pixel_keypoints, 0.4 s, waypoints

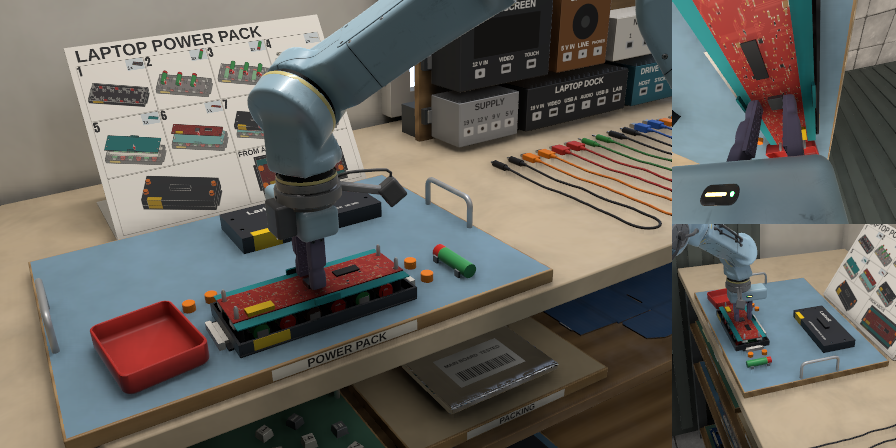R -23 56 730, 6 91 41, 45 34 -83, 25. Base. Camera 416, -6 -91 -42

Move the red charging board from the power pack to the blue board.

R468420500475568486482579514 B500500500
